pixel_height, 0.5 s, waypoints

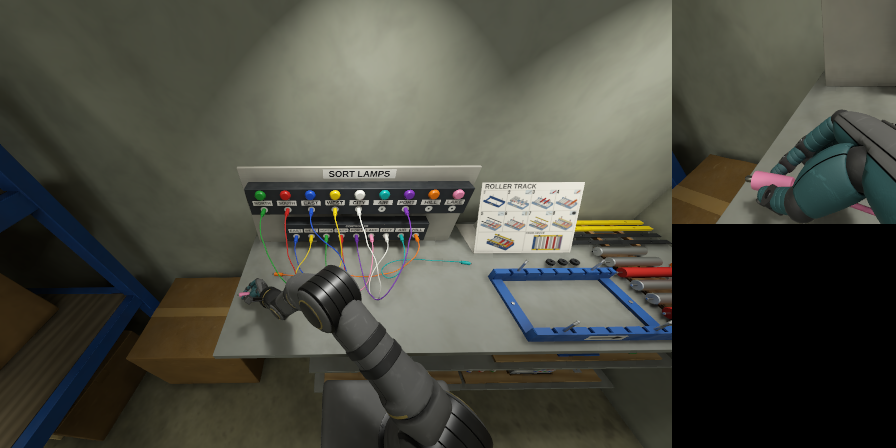R -314 699 421, -81 59 -5, -6 0 100, 3, tips 14 29 104, 13 51 106, 6 38 53. Base. Head 0 42. Camera 740, 0 66 75, 100 0 0

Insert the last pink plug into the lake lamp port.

R246267170500525500497t501512496i502488496m500499501 B500500500
